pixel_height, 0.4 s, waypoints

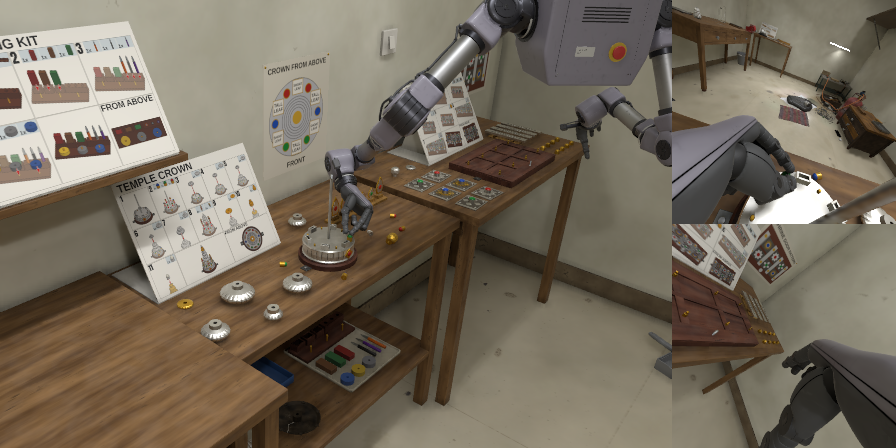R 867 700 2039, 35 92 19, 13 -25 96, 96, tips 15 -12 123, 26 105 124, 5 106 125, -16 106 122, -40 102 103. L 78 803 1546, -31 61 -72, -95 -17 27, 0, tips 15 -37 124, 21 -54 126, 5 -44 74, -11 -40 66, -27 -37 59. Base. Camera 888, 2 45 89, 100 -5 0

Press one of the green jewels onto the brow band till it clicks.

R584145188t500500500 L349233075t500494498i499507498m500500500r500500500l500499499 B500500500
